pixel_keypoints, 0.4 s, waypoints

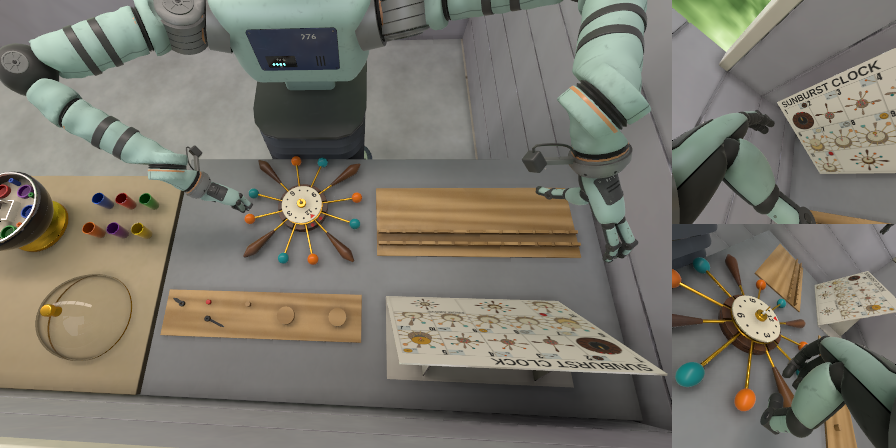R -253 -44 875, 7 35 93, 94 28 -17, 12, tips 15 22 90, 15 58 92, 5 36 62. L 370 1 530, 6 35 93, -57 -75 32, 81, tips 13 28 92, 18 -107 92, 4 -108 93. Base. Camera 1619, -6 -35 -93

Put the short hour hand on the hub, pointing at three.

R352471484372494488376505485t500500500i500500500m500500500 L789448500t500500500i500500500m500500500 B500500500
